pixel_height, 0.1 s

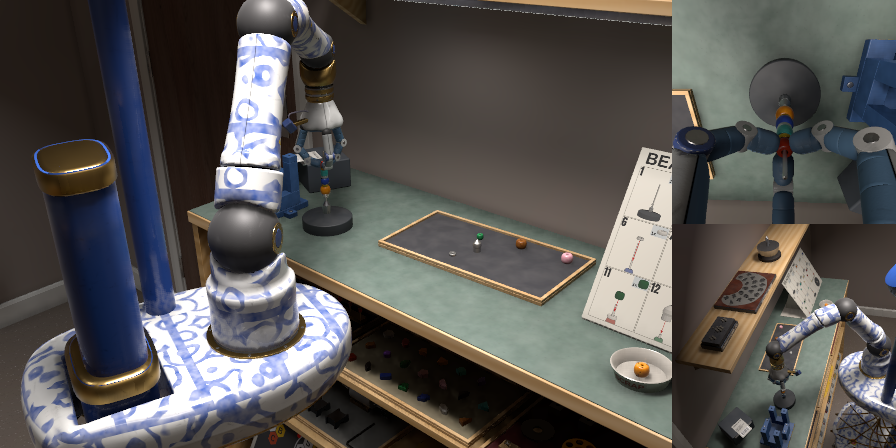R -55 555 1498, 0 100 -1, -27 1 96, 10, tips 0 -13 132, 11 7 132, -11 6 132. Base. Camera 694, -2 42 91, 100 5 0

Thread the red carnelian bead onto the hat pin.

R323166139500500500503t500499499i500500499m499501499 B500500500
